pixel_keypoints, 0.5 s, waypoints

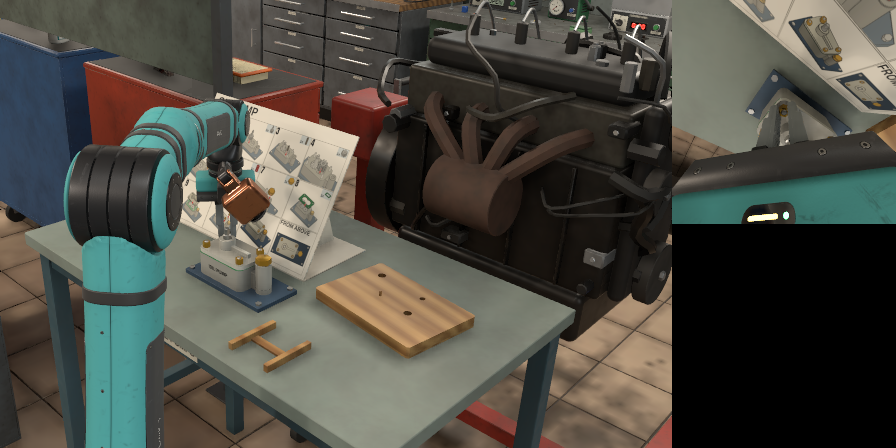R -215 13 1518, -3 90 43, 99 -3 14, 12. Camera 1583, 4 -91 -42

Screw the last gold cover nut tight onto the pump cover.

R389425500379509500403509500
